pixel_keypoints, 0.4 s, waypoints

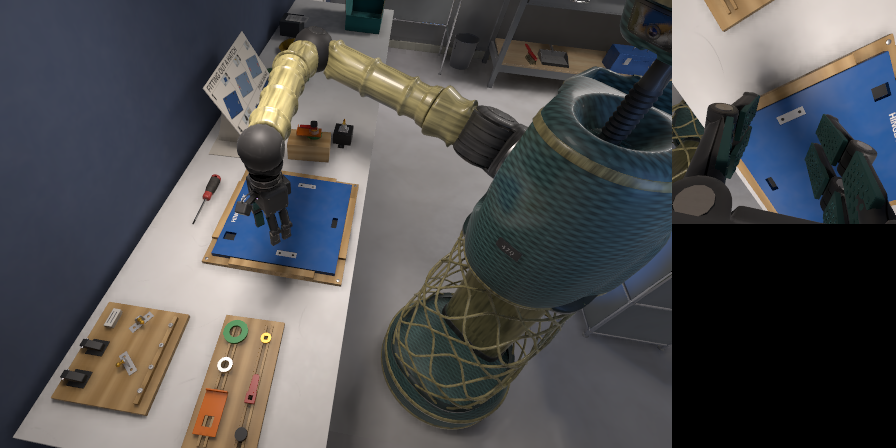R -149 6 851, -4 64 77, -62 -62 48, 56. Base. Camera 873, 5 -64 -77

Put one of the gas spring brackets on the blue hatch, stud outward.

R370505485390567490374540483 B500500500
